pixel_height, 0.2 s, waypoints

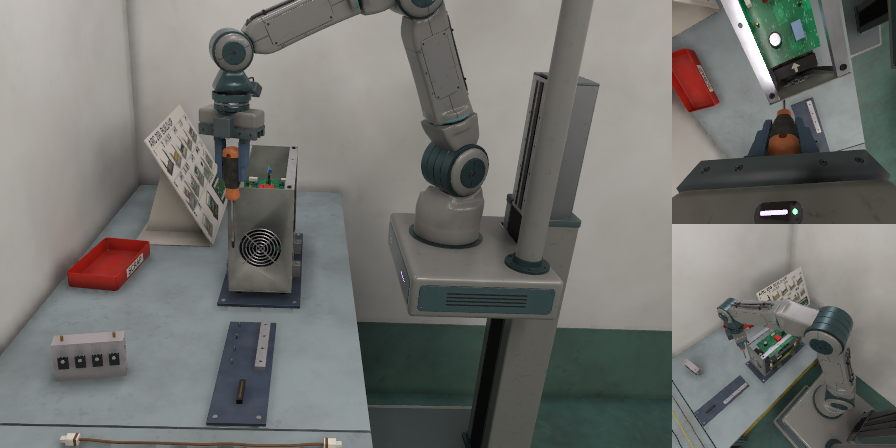R -175 353 1095, 0 100 0, 97 0 -26, 31. Base. Camera 639, 2 38 93, 100 -6 0

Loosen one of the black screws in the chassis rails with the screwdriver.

R231154322500517500490
